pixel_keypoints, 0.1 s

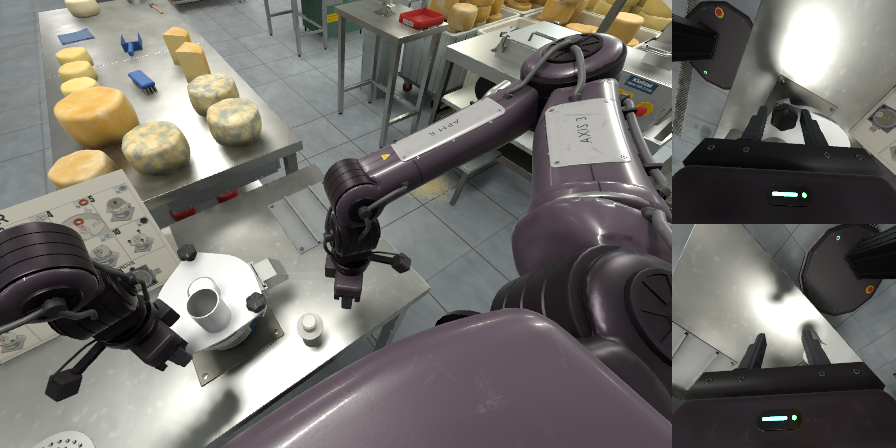R 25 140 611, -1 61 79, -12 78 -61, 52. L -281 217 501, 0 61 79, -85 -42 32, 47. Base. Camera 710, 0 -61 -79

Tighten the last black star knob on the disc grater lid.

R514554501 L300651500332680487343692513 B500500500
